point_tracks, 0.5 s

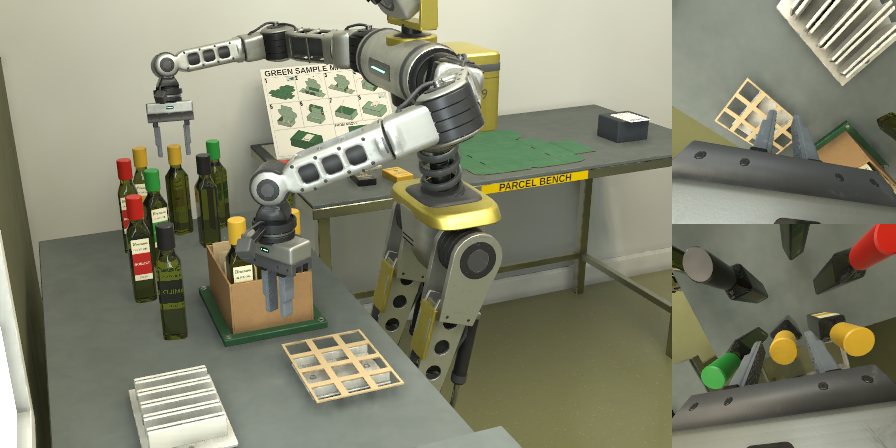R -399 -180 2062, 8 99 15, -97 11 -20, 56. L -92 133 1357, 3 94 35, -76 -21 61, 22. Base. Camera 1522, -3 -94 -35
0: (168.0, 101.1, 2.043)
1: (188.8, 148.7, 2.069)
2: (157.6, 151.5, 2.054)
10: (274.2, 236.0, 1.315)
11: (268.9, 301.4, 1.370)
12: (287.6, 308.4, 1.344)
base: (0.000, 0.000, 0.000)

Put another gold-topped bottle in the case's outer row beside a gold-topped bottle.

0: (168.3, 101.9, 2.044)
1: (180.8, 150.3, 2.066)
2: (166.0, 151.6, 2.059)
10: (274.3, 236.0, 1.315)
11: (269.0, 301.4, 1.370)
12: (287.7, 308.4, 1.344)
